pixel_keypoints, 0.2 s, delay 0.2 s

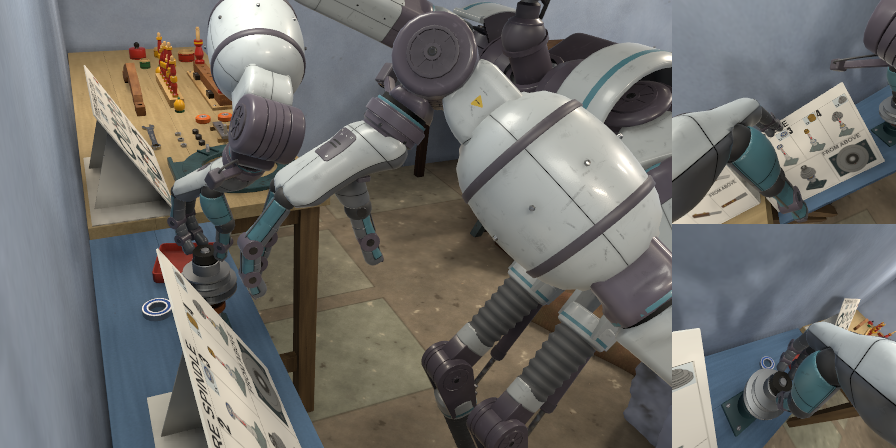R -208 36 973, -4 87 50, -81 -32 49, 30, tips 15 33 152, 34 85 154, 7 82 153. L -23 43 684, -4 88 48, 92 -15 36, 119, tips 22 14 152, 30 -130 154, 6 -130 154. Base. Camera 703, 4 -87 -48

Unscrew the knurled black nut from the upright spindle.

R362433499379533516355536481t506512498i499495499m502497500 L479411499533542499418576499 B500500500
